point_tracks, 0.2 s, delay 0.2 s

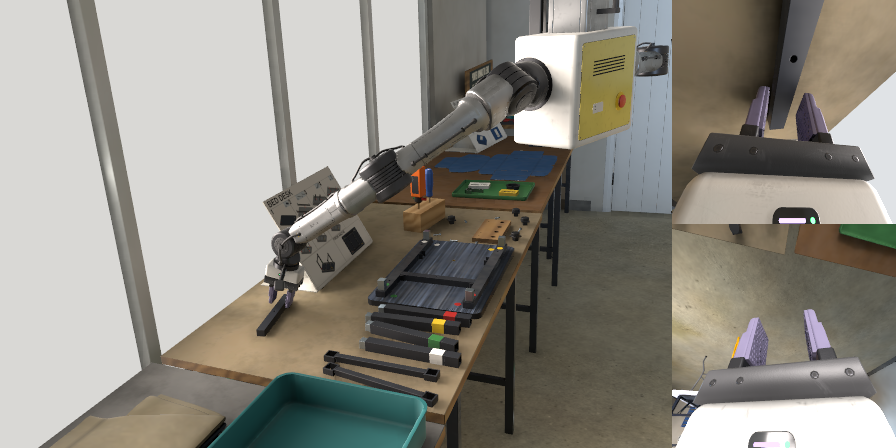R 736 -366 2182, 8 95 32, 7 -32 94, 46. L -150 205 1702, -16 91 38, -95 -24 19, 36. Base. Camera 754, -8 -94 -32
0: (546.4, 83.6, 2.144)
1: (547.8, 120.0, 2.151)
2: (543.1, 116.9, 2.213)
10: (285.7, 258.9, 1.657)
11: (270.6, 295.3, 1.707)
12: (289.8, 300.7, 1.697)
base: (0.000, 0.000, 0.000)

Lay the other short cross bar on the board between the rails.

0: (546.3, 83.7, 2.144)
1: (547.7, 120.1, 2.150)
2: (543.0, 117.0, 2.213)
10: (285.9, 262.1, 1.659)
11: (270.6, 298.4, 1.710)
12: (289.8, 303.9, 1.699)
